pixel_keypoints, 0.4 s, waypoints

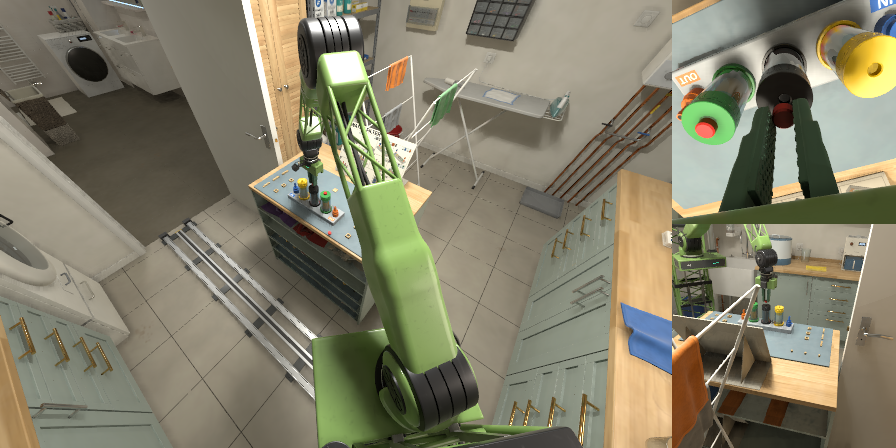R -111 -196 1145, 0 64 76, -71 -54 45, 17. Base. Head -8 50. Camera 1759, 0 -64 -77

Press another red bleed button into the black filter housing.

R475415517478446519475443512 B500500500 E501500
